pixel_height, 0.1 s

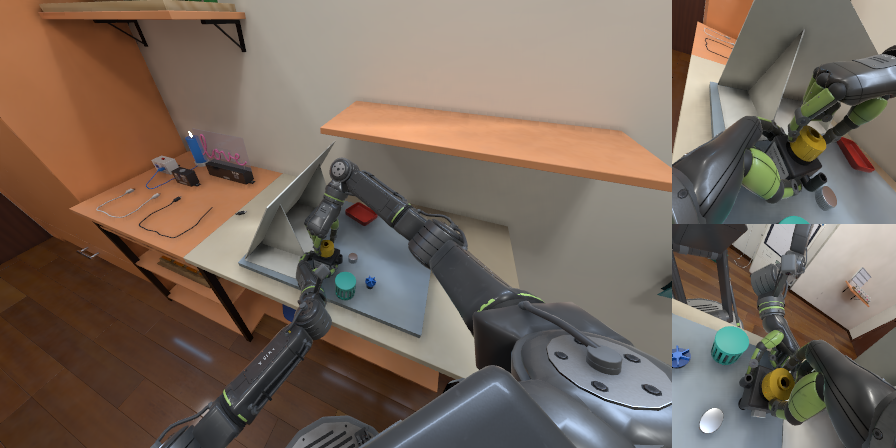R -32 500 449, 0 100 0, -63 -1 -77, 27, tips 15 17 124, 15 74 125, 7 45 62, -10 42 56, -22 42 51. L -36 551 434, 50 42 76, 83 -1 -55, 60, tips 15 -11 124, 24 -87 125, 6 -86 126, -10 -43 56, -22 -42 51. Base. Head -25 42. Camera 607, 0 67 74, 100 0 0

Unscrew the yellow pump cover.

R324245107501517500505t500496500i500504500m500500500r500499500l501499501 L323261056500500500485t505454486i498526497m499524495r500501500l500500500
